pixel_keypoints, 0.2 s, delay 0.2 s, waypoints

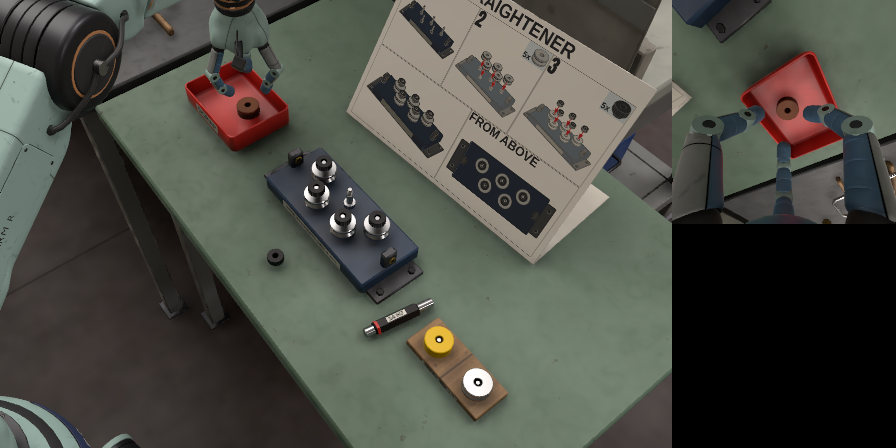R -147 -239 1121, 1 57 82, -91 -34 24, 51, tips 0 -33 146, 29 16 146, -29 16 146. Base. Camera 876, -1 -57 -82

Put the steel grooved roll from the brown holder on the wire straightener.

R432234442460334446417313448t500499500i501501500m499501500 B500500500
